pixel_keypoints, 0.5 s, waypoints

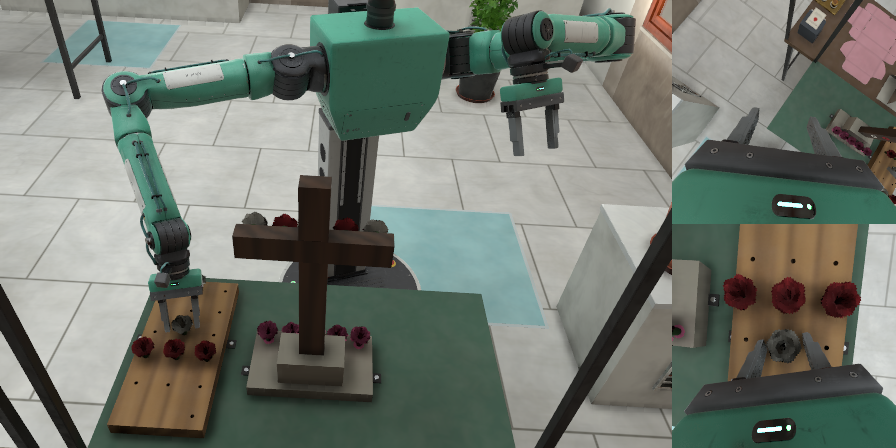R -350 227 1222, 5 96 28, -98 11 -19, 54. L 386 -151 1038, 16 96 22, -92 23 -32, 72. Base. Camera 1845, 4 -76 -65

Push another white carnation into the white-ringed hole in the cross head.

R339575502357646499337651503 L692288500 B500500500
